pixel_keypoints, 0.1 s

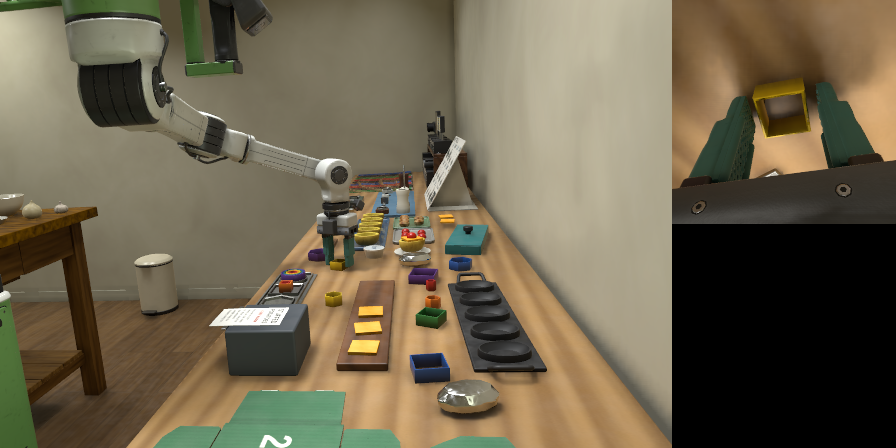R 9 94 1388, 6 98 19, 85 5 -52, 48. Base. Camera 386, -6 -98 -20

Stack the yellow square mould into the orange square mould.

R500485500494551497511554504 B500500500
